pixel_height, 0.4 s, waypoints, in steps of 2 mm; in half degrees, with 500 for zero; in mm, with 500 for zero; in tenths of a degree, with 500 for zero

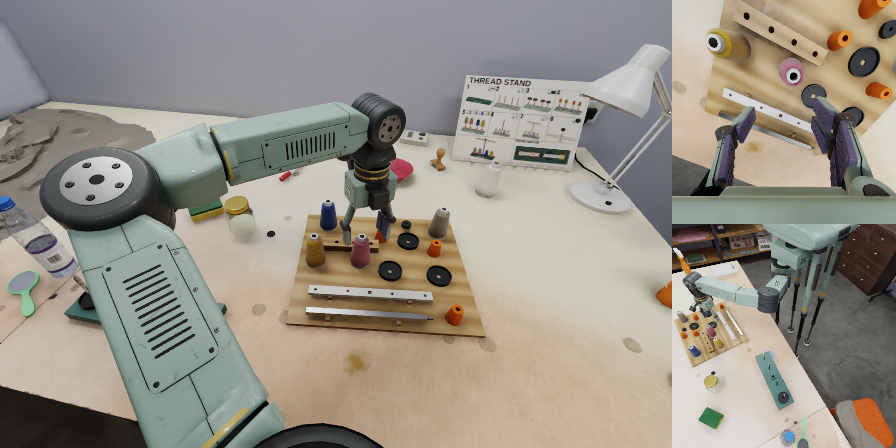R 63 441 455, 0 100 0, 94 0 35, 72. Base. Camera 1345, 0 67 74, 100 0 0

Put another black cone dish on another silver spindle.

R390248422500500500500 B500500500
